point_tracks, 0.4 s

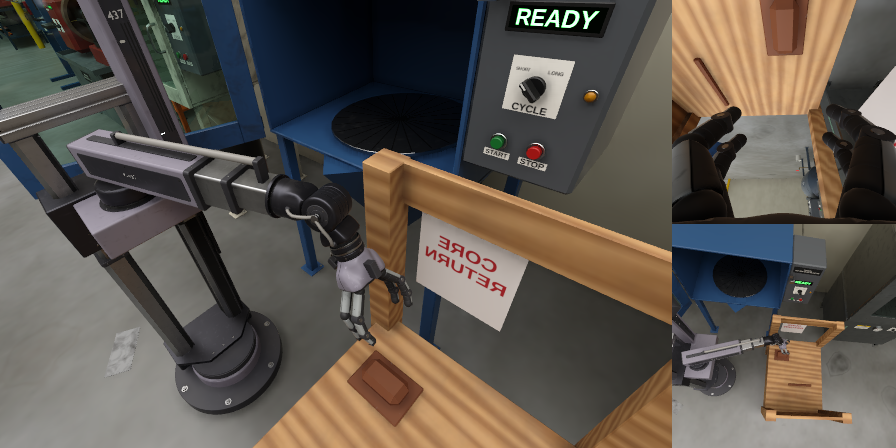R 92 182 657, 44 86 27, 71 -51 49, 95, tips 18 -55 146, 18 55 147, -18 55 147, -18 -55 147. Camera 1448, -10 -75 -65
0: (356.5, 265.4, 0.625)
1: (362.7, 335.7, 0.629)
2: (400.1, 297.7, 0.685)
3: (0.018, -0.055, 0.146)
4: (0.018, 0.055, 0.147)
5: (-0.018, 0.055, 0.147)
6: (-0.018, -0.055, 0.147)

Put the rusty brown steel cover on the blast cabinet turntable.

0: (357.1, 281.3, 0.657)
1: (363.8, 348.4, 0.659)
2: (399.5, 311.0, 0.715)
4: (0.018, 0.056, 0.147)
5: (-0.018, 0.056, 0.147)
6: (-0.018, -0.056, 0.147)
